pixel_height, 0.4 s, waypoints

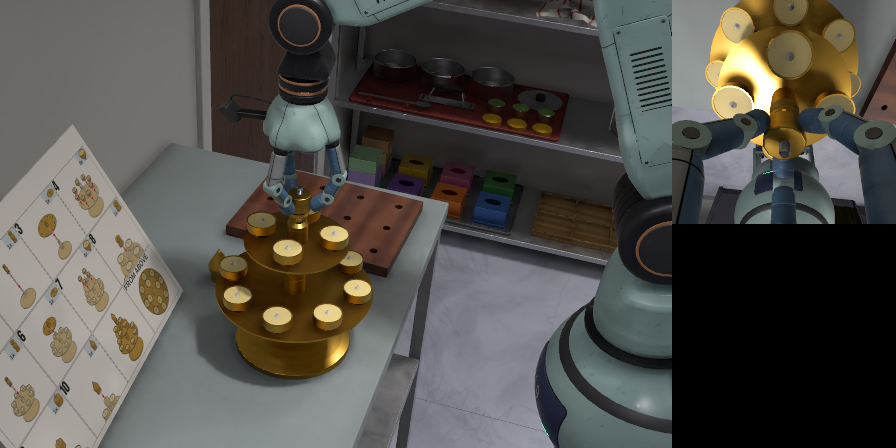R -8 657 1004, 1 100 0, 62 0 79, 26, tips 0 -20 146, 19 10 146, -18 10 146. Base. Camera 901, 3 57 82, 100 -6 0

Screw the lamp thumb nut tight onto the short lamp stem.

R298196244501595500485t500511495i485493493m514492493 B500500500
